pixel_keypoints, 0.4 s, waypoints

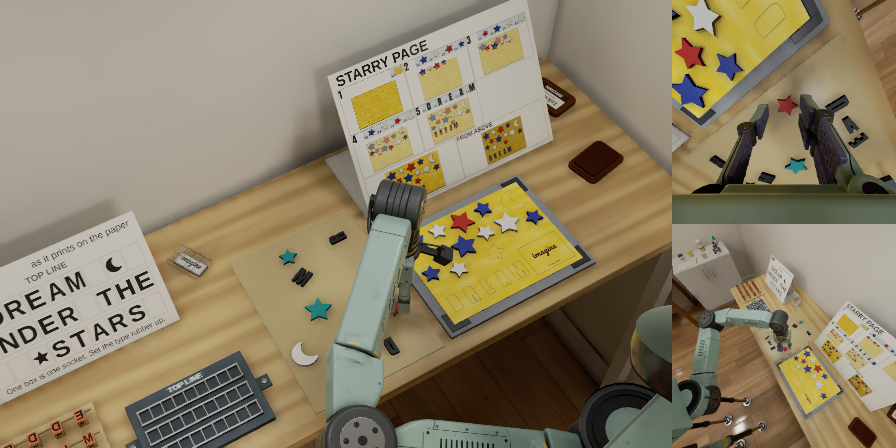R 107 118 1461, 5 59 80, -16 80 -58, 39. Base. Camera 2147, -5 -60 -80

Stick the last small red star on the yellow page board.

R559546501560583501556626501 B501500500
